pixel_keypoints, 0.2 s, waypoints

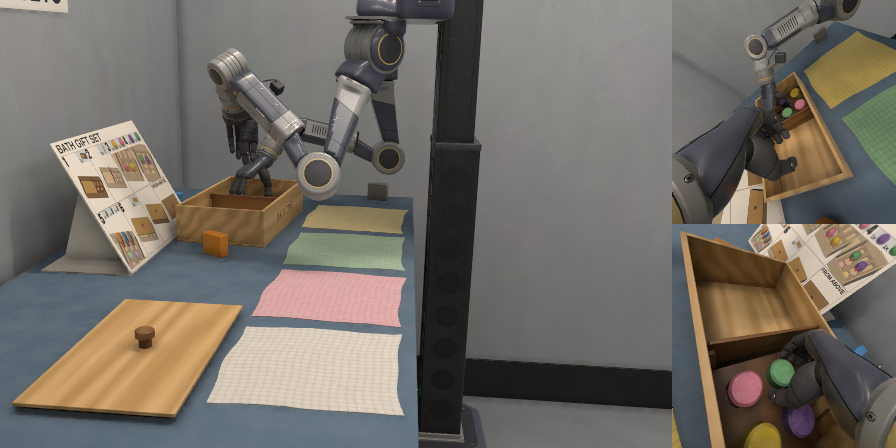R -218 -53 1883, 6 99 14, -84 13 -53, 53, tips 15 13 125, 21 80 126, 4 80 125, -12 81 122, -27 83 109. L -207 -157 1646, -2 97 26, -10 25 -96, 30, tips 15 -24 124, 21 -69 125, 4 -69 125, -12 -70 121, -27 -72 109. Base. Camera 475, 2 -97 -26

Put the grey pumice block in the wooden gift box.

R415397498431461500404467497t500500500i500500500m500500500l500499500 L411322500t500500500i500500500m500500500r500501500l500499500 B500500500
